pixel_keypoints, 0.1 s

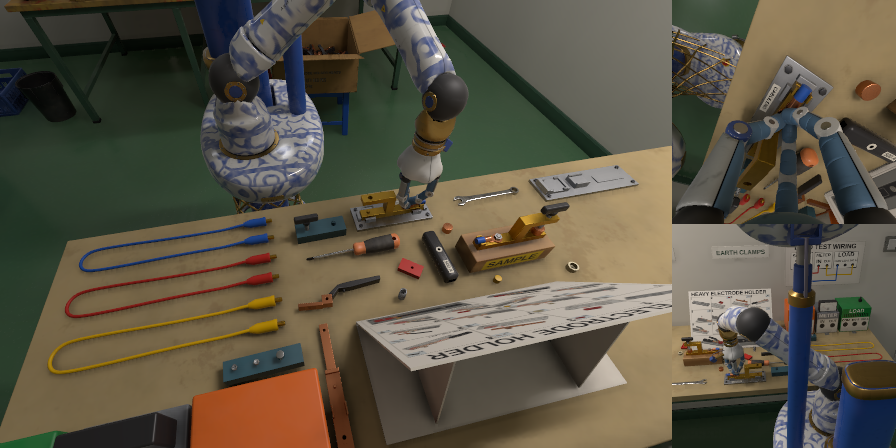R 162 -54 735, -9 63 77, 24 76 -60, 2, tips 0 -6 146, 11 -2 146, -2 9 147. Base. Camera 583, 1 -62 -78

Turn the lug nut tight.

R585399494567454498573468492t500491500i502508499m489499499 B500500500
